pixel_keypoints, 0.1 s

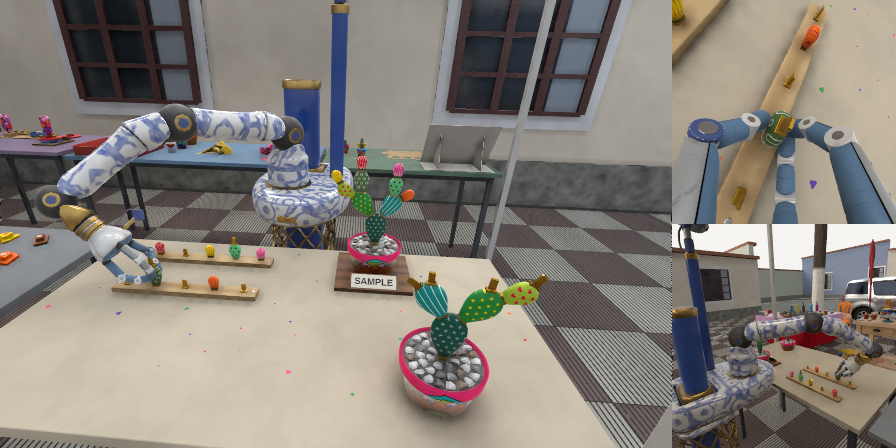R -448 121 803, 69 68 25, -7 42 -91, 11, tips 0 -24 146, 6 6 144, -6 6 143. Base. Camera 506, 2 -91 -41

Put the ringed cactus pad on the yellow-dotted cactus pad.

R271515492317561488311568496t500525487i478483481m519484484 B500500500
